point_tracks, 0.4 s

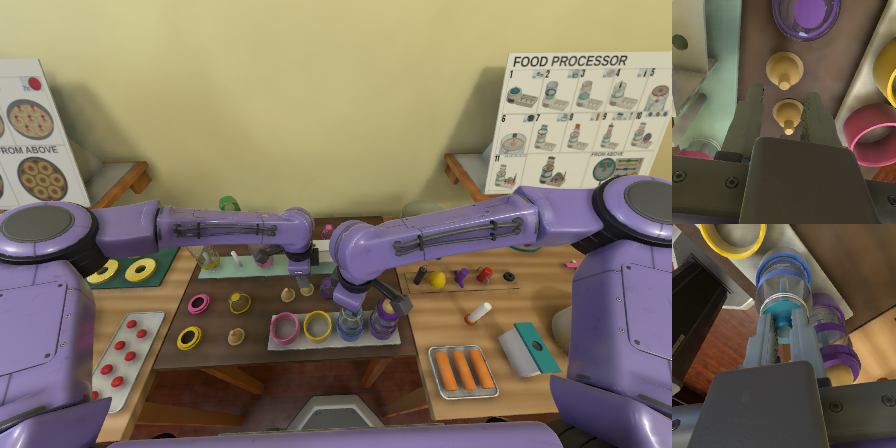R 37 178 489, 0 68 74, 46 -66 60, 15. L -88 148 628, 0 68 74, 5 74 -67, 34. Base. Camera 640, 0 -68 -74
0: (355.3, 277.0, 0.401)
1: (348.5, 311.5, 0.479)
2: (355.1, 297.5, 0.500)
10: (298.4, 250.8, 0.540)
11: (303.1, 284.7, 0.610)
12: (304.0, 267.4, 0.647)
base: (0.000, 0.000, 0.000)

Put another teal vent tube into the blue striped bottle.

0: (355.7, 277.8, 0.404)
1: (346.9, 315.5, 0.477)
2: (356.6, 294.8, 0.508)
10: (299.4, 255.8, 0.556)
11: (303.9, 288.3, 0.626)
12: (304.7, 271.1, 0.662)
